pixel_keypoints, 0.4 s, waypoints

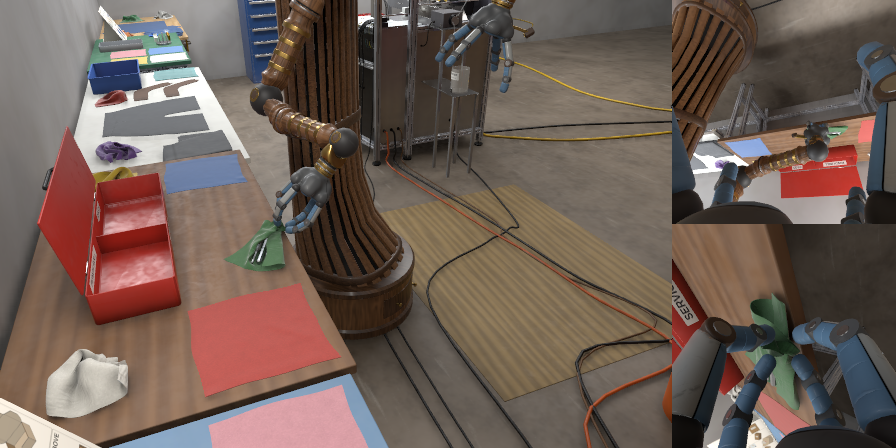R -147 -5 1431, -60 78 19, 64 61 -46, 35, tips 0 -28 179, 27 0 179, 0 27 179, -27 0 179. L 385 -436 1419, -31 82 47, 70 54 -47, 195, tips 0 110 179, 146 0 157, 0 -110 179, -146 0 157. Base. Camera 1599, -3 -86 -51

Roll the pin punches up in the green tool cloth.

R472436491443478495457498492t500495500i506500500m500506500r495500500 L652208500t500500500i500500501
